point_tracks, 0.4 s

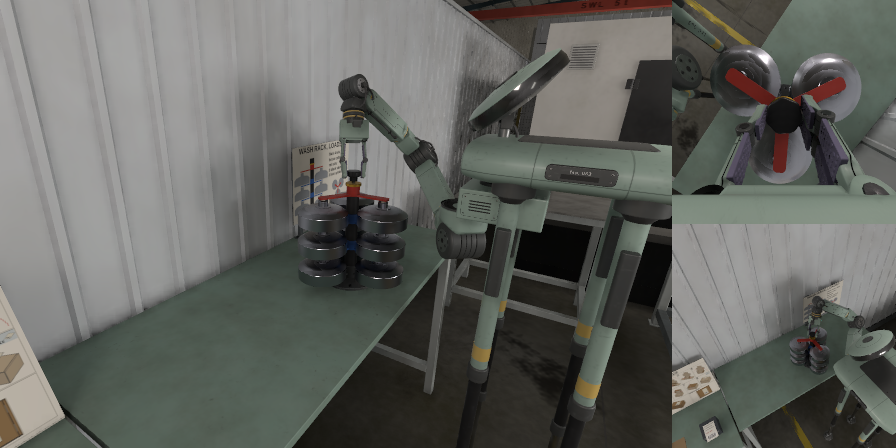R 52 -154 1093, 0 100 -1, -100 0 -7, 41. Base. Camera 568, 2 -94 -33
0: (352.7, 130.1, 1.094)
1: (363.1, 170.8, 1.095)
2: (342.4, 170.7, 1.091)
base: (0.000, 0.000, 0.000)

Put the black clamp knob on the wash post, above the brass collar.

0: (361.3, 131.2, 1.089)
1: (360.8, 172.5, 1.082)
2: (345.6, 170.4, 1.106)
